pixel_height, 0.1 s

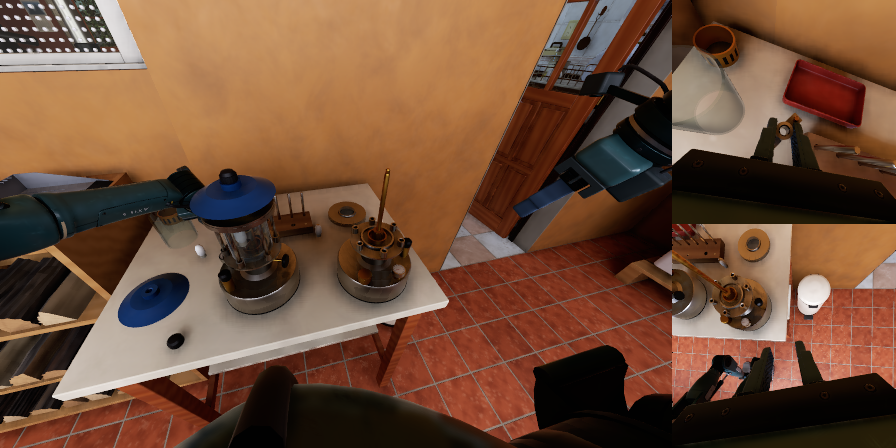R 302 198 283, -21 90 37, 88 1 48, 32. L -365 412 530, -23 79 57, 93 1 37, 20. Base. Camera 487, 0 64 77, 100 0 0

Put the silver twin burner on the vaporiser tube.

R532203290 L213197125500505500492 B500500500
